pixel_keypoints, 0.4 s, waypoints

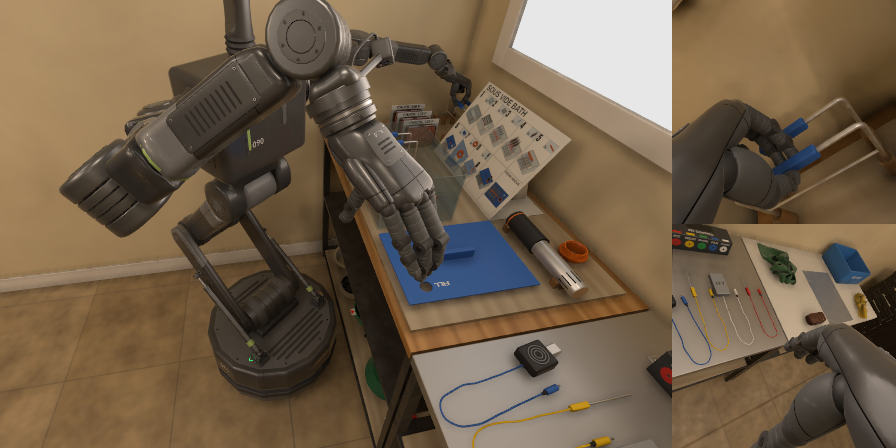R 60 13 429, -4 75 66, 78 43 -44, 96, tips 15 -12 123, 21 106 124, 4 106 125, -13 107 122, -28 104 102. L 494 -485 1452, 14 72 68, -97 24 -6, 8, tips 15 -35 124, 24 -58 125, 6 -58 125, -10 -40 63, -21 -39 57. Base. Camera 719, 4 -75 -66

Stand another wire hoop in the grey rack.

R566380500 L625270495620315495624314495t501487496i499506498m500507497r500500495l500499496 B500500500
